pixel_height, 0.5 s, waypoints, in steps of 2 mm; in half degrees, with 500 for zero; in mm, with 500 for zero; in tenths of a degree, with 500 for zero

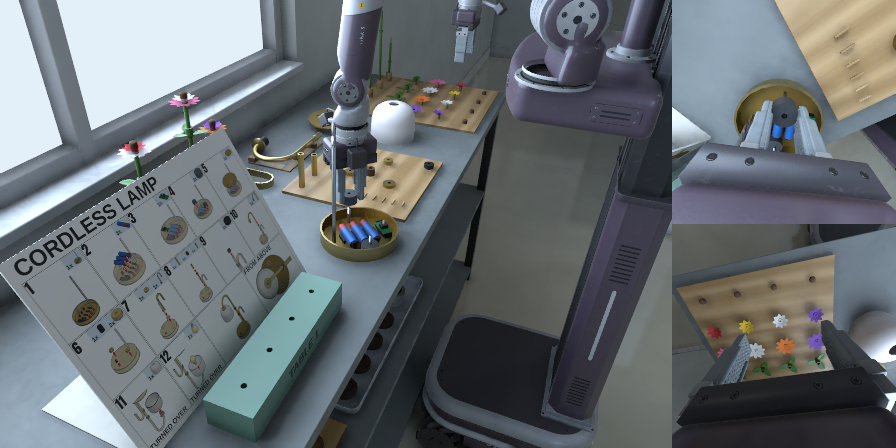R 370 433 1561, 0 100 0, -42 0 -91, 94. L 27 544 943, 1 100 0, 94 0 35, 31. Base. Camera 1421, 0 55 84, 100 0 0

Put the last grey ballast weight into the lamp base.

R463052494 L349200430500501500497 B500500500
